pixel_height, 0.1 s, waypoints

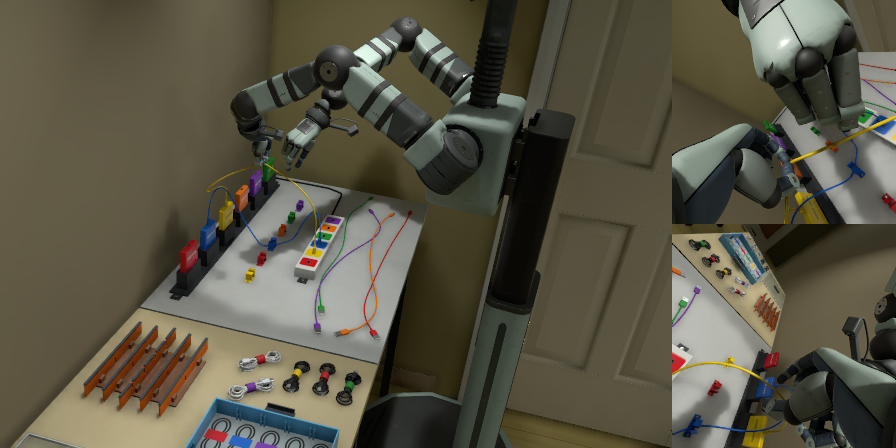R -40 680 1595, -25 97 6, -57 -9 -81, 14, tips 13 20 105, 13 58 105, 5 36 62, -9 34 55. L -120 697 1623, 1 100 0, -24 0 -97, 0, tips 15 -33 91, 16 -44 92, 6 -38 53, -8 -36 47. Base. Camera 945, 4 46 89, 100 -10 0

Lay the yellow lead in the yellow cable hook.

R285170250511481504501t500500500i500500500m500500499r500500499 L261164247500500502500t501493496i501507496m500501501r500501501 B499500500
